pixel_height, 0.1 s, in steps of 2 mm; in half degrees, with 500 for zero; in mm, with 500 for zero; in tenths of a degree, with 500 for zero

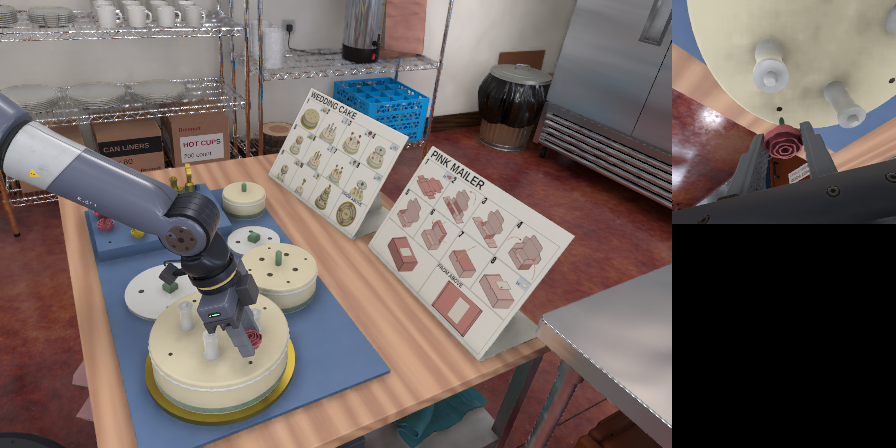R -88 586 568, 35 94 0, 1 0 100, 35. Base. Camera 1502, 5 53 84, 100 -9 0

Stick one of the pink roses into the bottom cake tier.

R248343452500500500465 B500500500
